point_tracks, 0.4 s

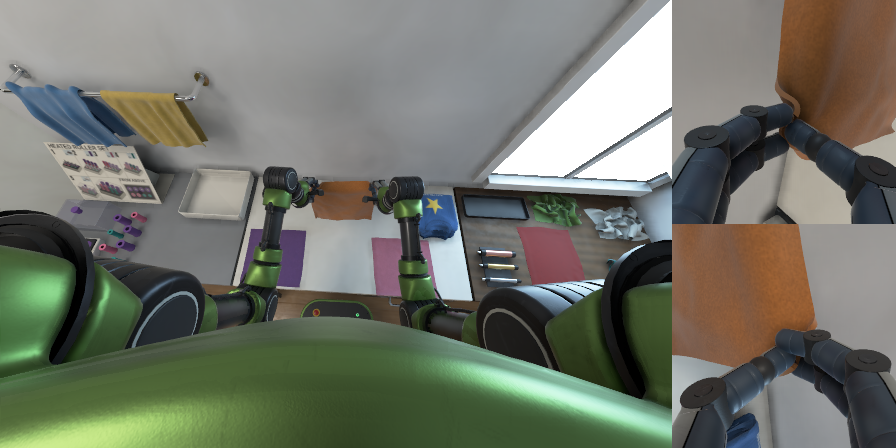R 143 -129 849, -22 -44 87, 3 -90 -44, 0, tips 0 -1 143, 12 3 144, -12 10 147. L -85 -143 856, 30 -37 88, 6 93 38, 0, tips 0 9 144, 12 -2 146, -12 -2 146. Base. Head 3 66. Camera 1825, 0 -41 -91
0: (385.9, 199.8, 0.744)
1: (372.4, 191.4, 0.853)
2: (373.0, 186.3, 0.844)
3: (0.000, -0.001, 0.143)
4: (0.012, 0.003, 0.144)
5: (-0.012, 0.010, 0.147)
10: (298.9, 193.7, 0.750)
11: (313.0, 188.1, 0.859)
12: (312.5, 182.9, 0.852)
13: (0.000, 0.009, 0.144)
14: (0.012, -0.002, 0.146)
15: (-0.012, -0.002, 0.146)
base: (0.000, 0.000, 0.000)
head: (0.049, 1.151)

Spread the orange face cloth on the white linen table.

0: (381.8, 199.4, 0.763)
1: (369.0, 192.0, 0.873)
2: (369.4, 187.0, 0.865)
3: (0.000, 0.020, 0.130)
4: (0.012, -0.011, 0.137)
5: (-0.012, -0.010, 0.137)
10: (296.7, 195.6, 0.769)
11: (310.5, 190.0, 0.879)
12: (310.2, 184.9, 0.871)
13: (0.000, -0.014, 0.132)
14: (0.012, 0.016, 0.136)
15: (-0.012, 0.015, 0.136)
